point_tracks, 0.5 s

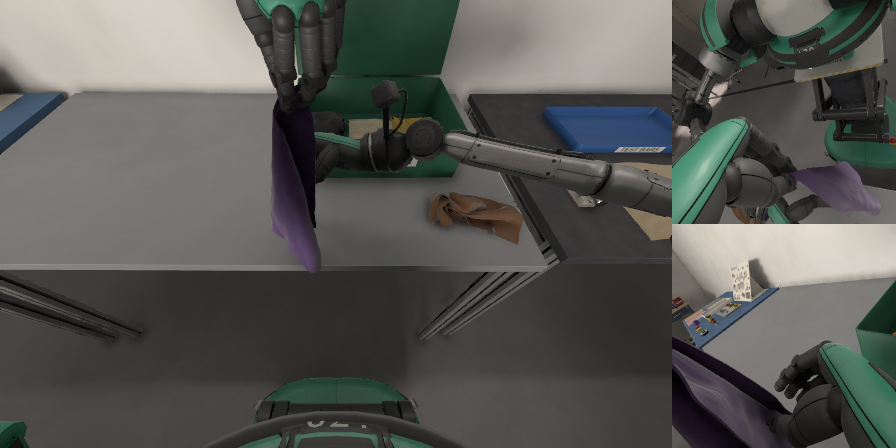R -81 -69 424, -76 64 11, -51 -69 52, 22, tips 15 29 124, 21 65 125, 4 65 125, -13 65 122, -27 67 109. L -51 -136 272, -3 55 83, -60 -67 42, 0, tips 14 -42 125, 21 -52 126, 4 -50 126, -13 -47 122, -28 -49 110. Base. Head 0 46. Camera 472, 0 -59 -81
0: (341.4, 132.3, 0.411)
1: (291.4, 189.1, 0.413)
2: (281.2, 173.8, 0.435)
3: (0.015, 0.029, 0.124)
4: (0.021, 0.065, 0.125)
5: (0.004, 0.065, 0.125)
6: (-0.013, 0.065, 0.122)
7: (-0.027, 0.067, 0.109)
10: (264.8, -77.3, 0.172)
11: (282.2, 90.8, 0.277)
12: (292.0, 99.4, 0.268)
13: (0.014, -0.042, 0.125)
14: (0.021, -0.052, 0.126)
15: (0.004, -0.050, 0.126)
16: (-0.013, -0.047, 0.122)
17: (-0.028, -0.049, 0.110)
base: (0.000, 0.000, 0.000)
head: (0.001, 0.798)

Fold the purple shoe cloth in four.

0: (338.5, 135.1, 0.415)
1: (288.2, 190.1, 0.419)
2: (279.6, 177.2, 0.437)
3: (0.015, 0.032, 0.124)
4: (0.021, 0.061, 0.125)
5: (0.004, 0.062, 0.126)
6: (-0.013, 0.059, 0.122)
7: (-0.027, 0.061, 0.109)
10: (264.8, -77.4, 0.172)
11: (282.2, 90.7, 0.277)
12: (292.0, 99.4, 0.268)
13: (0.016, -0.058, 0.119)
14: (0.020, -0.042, 0.122)
15: (0.005, -0.044, 0.123)
head: (0.001, 0.796)
